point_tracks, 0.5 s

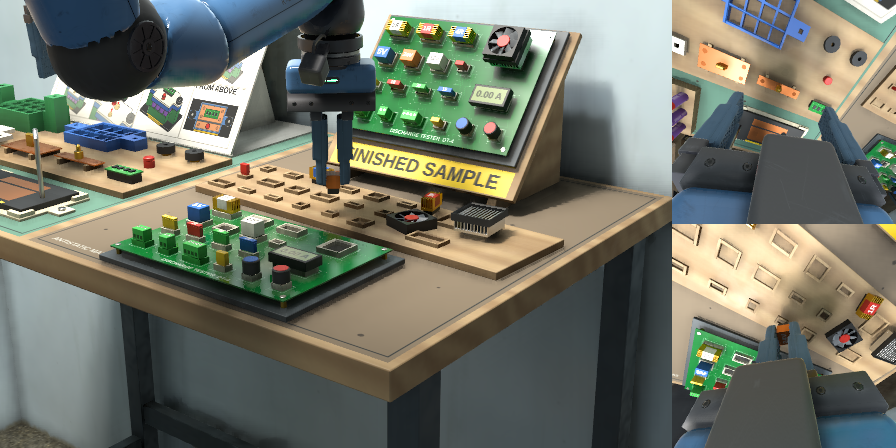R -3 -59 1192, 2 95 32, 100 -2 -1, 15. L -332 -200 1382, 7 92 39, 90 11 -43, 94. Base. Camera 1217, -2 -94 -33
0: (329.9, 63.4, 1.153)
1: (316.6, 170.7, 1.192)
2: (347.6, 170.2, 1.192)
10: (61.8, -25.6, 1.335)
11: (113.4, 70.4, 1.357)
12: (43.3, 65.8, 1.406)
base: (0.000, 0.000, 0.000)

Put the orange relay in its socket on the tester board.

0: (291.4, 69.6, 1.126)
1: (288.7, 176.9, 1.173)
2: (300.7, 180.6, 1.159)
